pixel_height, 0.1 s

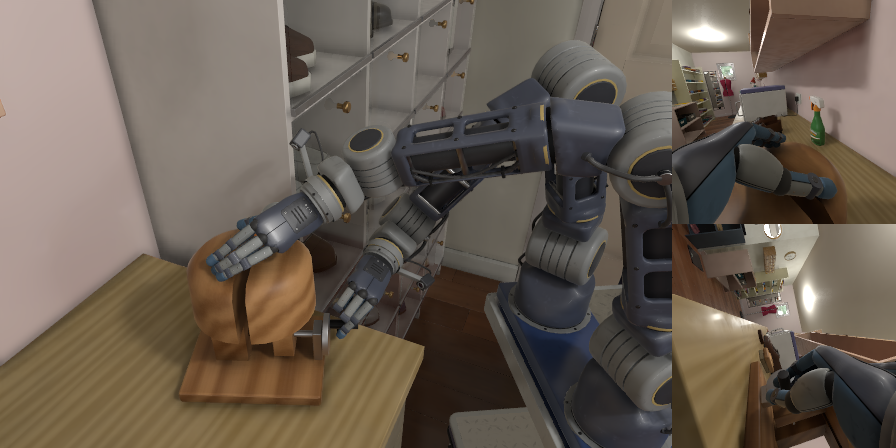R 2 569 545, -58 71 -40, -10 -55 -83, 0, tips 12 30 105, 13 48 106, 5 37 63, -8 34 55. L -138 409 538, -75 65 11, 34 24 91, 77, tips 34 4 103, 18 -85 106, 5 -87 105, -5 -93 100. Camera 618, -1 57 82, 100 2 0

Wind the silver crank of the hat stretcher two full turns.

R344328049500500500501t501497500i500501499m500500500r500500501 L234259191500500497502t481503501i500500500m498501500r497506502
